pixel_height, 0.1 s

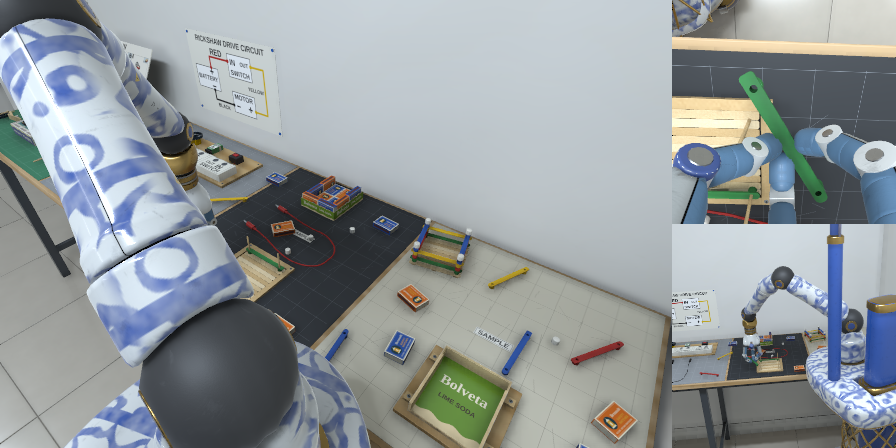R -286 538 627, -1 100 -2, -41 1 91, 8, tips 0 -10 145, 15 8 146, -8 3 145. Base. Camera 614, 0 61 79, 100 0 0

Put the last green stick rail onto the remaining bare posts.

R199242086499482501492t500502499i493496497m504501499
